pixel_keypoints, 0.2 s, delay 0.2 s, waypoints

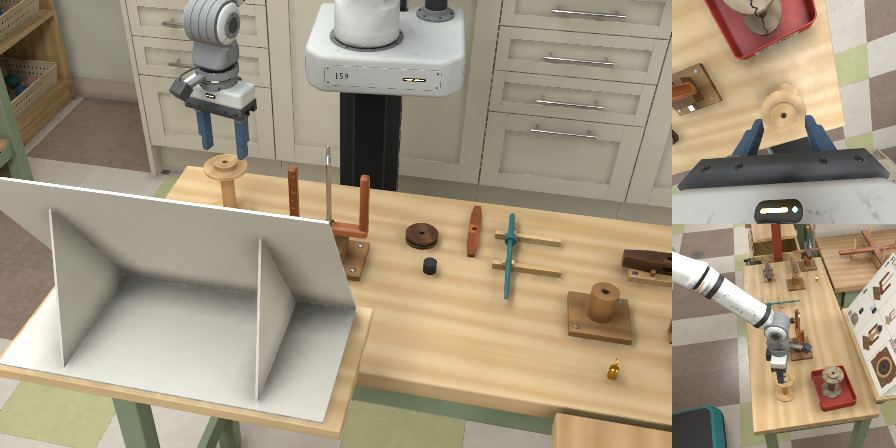R -189 -132 1305, 0 80 61, -89 -27 36, 59. Camera 830, 0 -79 -61

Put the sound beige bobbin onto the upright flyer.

R382303507
